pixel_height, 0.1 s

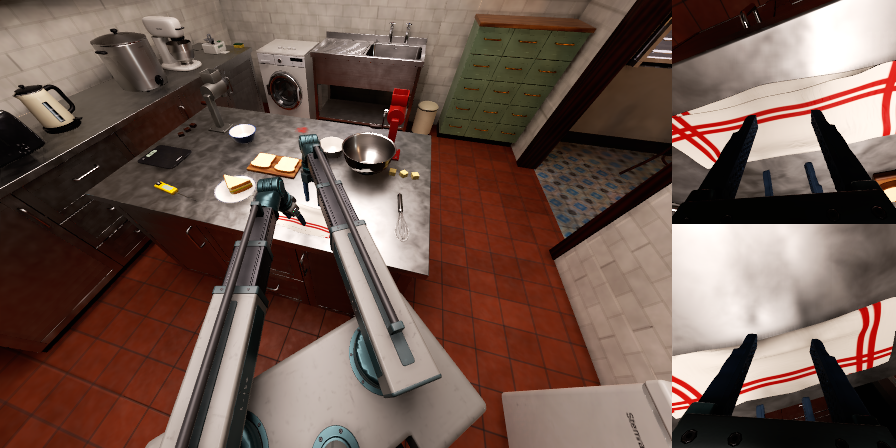R -95 685 675, 2 96 -28, 80 -18 -57, 60. L -157 682 569, 15 95 28, -88 -1 48, 60. Camera 726, 0 78 62, 100 0 0

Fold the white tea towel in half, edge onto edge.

R307200044498478517500 L295218046501486499500
